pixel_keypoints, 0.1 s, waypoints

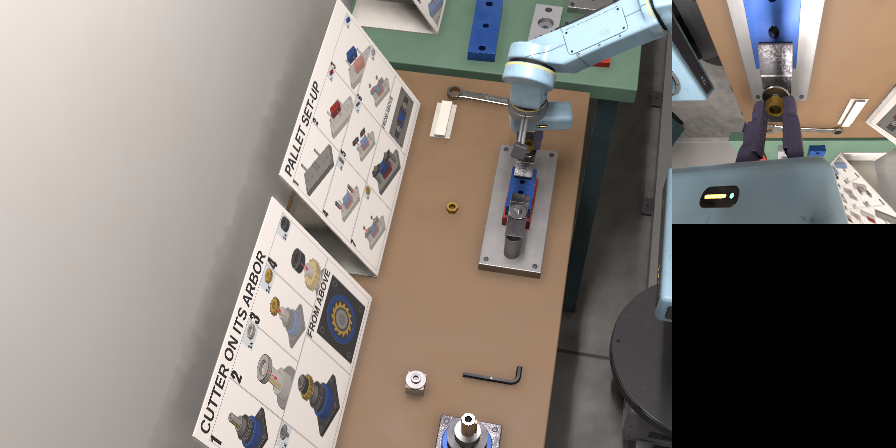R 337 -146 1933, 7 59 81, -100 3 7, 18. Base. Camera 1617, -7 -58 -81

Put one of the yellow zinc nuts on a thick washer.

R690308502691377501680372503 B500501500
